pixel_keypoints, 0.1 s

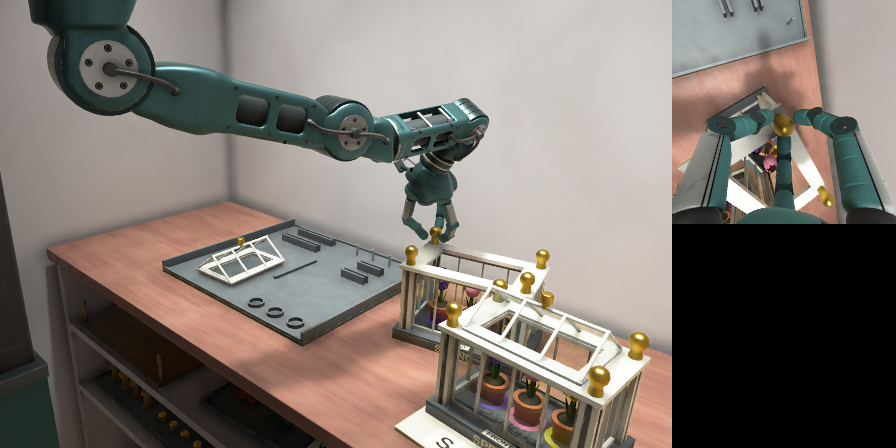R 201 14 1122, 18 78 59, 98 -19 -5, 28, tips 0 -23 153, 19 11 152, -19 11 153. Base. Camera 573, 2 -94 -34

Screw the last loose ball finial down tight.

R593435501588512500608505500i500500501m500500500 B500500500
